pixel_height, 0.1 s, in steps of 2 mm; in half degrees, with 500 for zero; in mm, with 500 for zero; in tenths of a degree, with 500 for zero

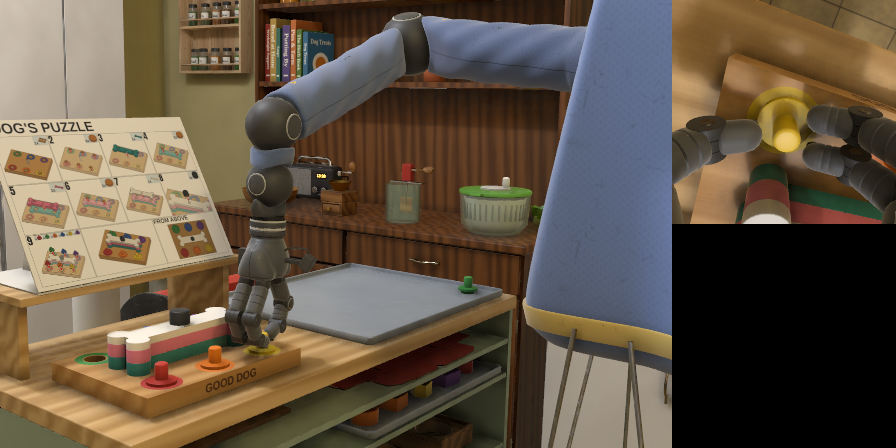R -116 410 1345, -4 100 -4, -40 -5 -91, 30, tips 0 -27 158, 15 26 160, -15 26 160. Base. Camera 1338, 0 15 99, 100 -1 0

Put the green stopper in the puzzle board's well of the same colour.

R262336467500500500499t500500501i500500500m500501500 B500500500
